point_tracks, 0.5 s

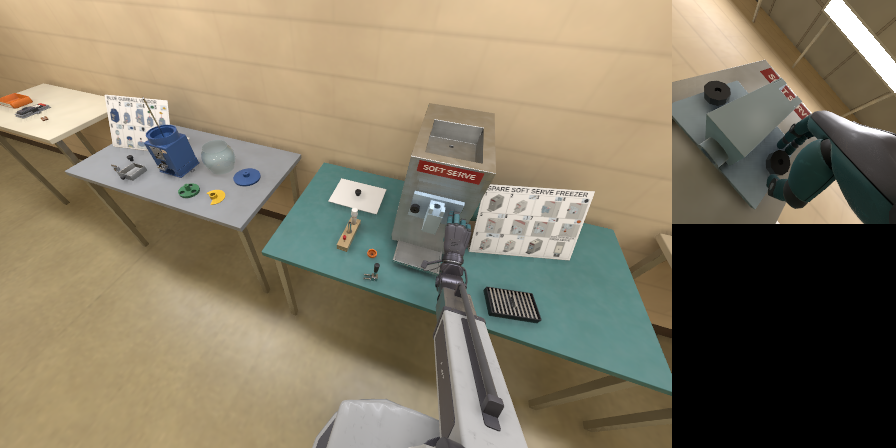R 414 -13 935, 39 -57 72, -13 -81 -57, 39, tips 15 21 121, 24 74 123, 7 75 123, -8 31 78, -18 32 70. Base. Head 21 48. Camera 961, 0 -66 -75
0: (449.5, 240.2, 0.849)
1: (451.2, 226.0, 0.952)
2: (453.3, 212.3, 0.919)
3: (0.015, 0.021, 0.121)
4: (0.024, 0.074, 0.123)
5: (0.007, 0.075, 0.123)
6: (-0.008, 0.031, 0.078)
7: (-0.018, 0.032, 0.070)
base: (0.000, 0.000, 0.000)
head: (0.370, 0.846)

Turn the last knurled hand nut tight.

0: (448.1, 240.5, 0.853)
1: (453.0, 225.5, 0.951)
2: (451.1, 212.0, 0.922)
4: (0.023, 0.074, 0.123)
